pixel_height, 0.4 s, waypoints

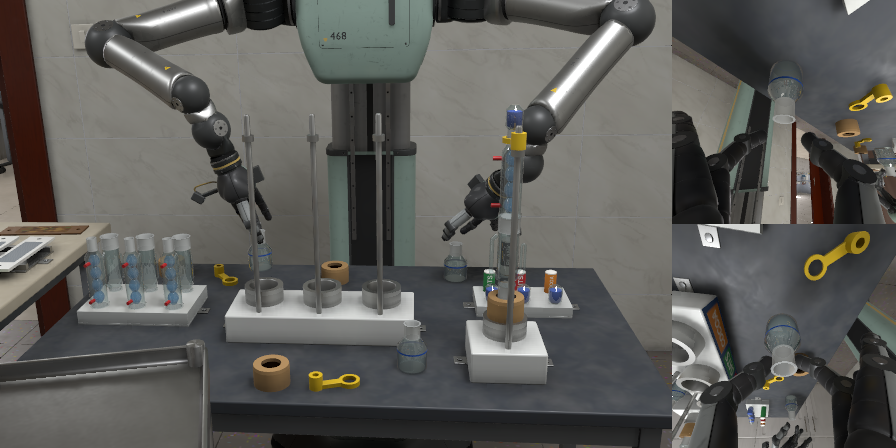R -174 480 1451, 34 94 3, -9 0 100, 20, tips 0 -20 144, 23 89 140, 0 18 146, -23 87 140. L 246 500 1488, -44 74 50, -76 0 -65, 38, tips 0 29 145, 23 -101 131, 0 -27 147, -23 -101 131. Base. Camera 611, -1 31 95, 100 3 0

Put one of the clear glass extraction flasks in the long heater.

R259214185500533500485t500511496i500496502m500482493r500491505 L457230111500500500501t500500500i500497497m500500500r500497497
